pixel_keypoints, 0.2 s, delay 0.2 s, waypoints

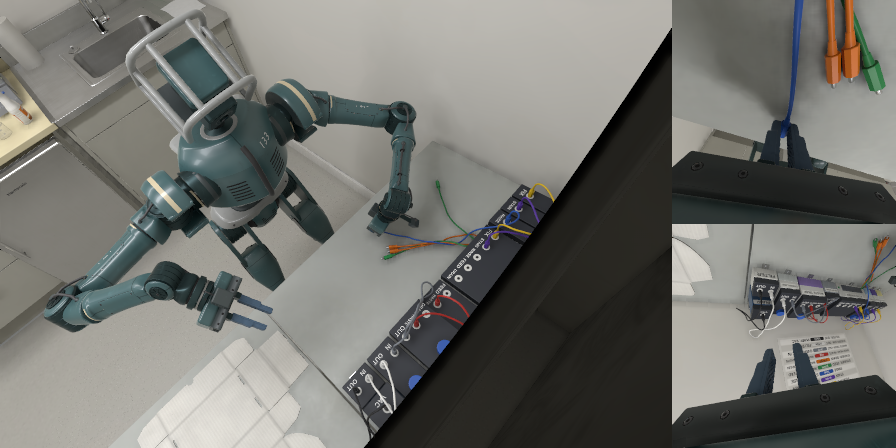R -153 198 776, 88 41 24, 26 -84 48, 25. L 124 10 1187, -20 34 92, -53 75 -39, 11. Base. Camera 1039, -19 -53 -82

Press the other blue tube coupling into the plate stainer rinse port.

R373607500 L528445466521484461523478461 B500500500
